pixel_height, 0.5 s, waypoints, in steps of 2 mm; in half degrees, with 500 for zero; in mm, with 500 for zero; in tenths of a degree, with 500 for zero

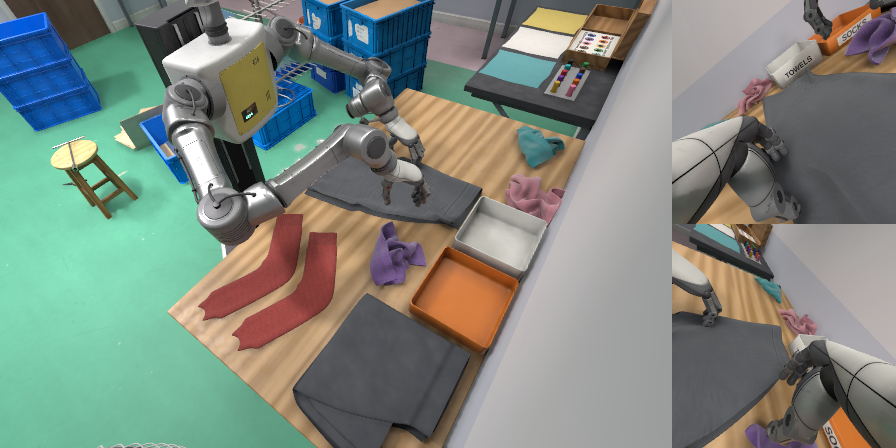R 129 689 637, -4 100 -1, 99 5 14, 60, tips 12 13 134, 24 89 135, 7 89 135, -12 89 131. L 169 783 894, 2 100 -1, -82 2 57, 60, tips 12 -13 134, 25 -89 135, 7 -89 135, -11 -89 131. Base. Camera 1601, -5 78 63, 100 7 0

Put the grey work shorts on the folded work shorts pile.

R384192448500537497499t500500500i500500500m500500500r500500500 L401160408500500500499t500499500i500500500m500500500r499500500 B500500500
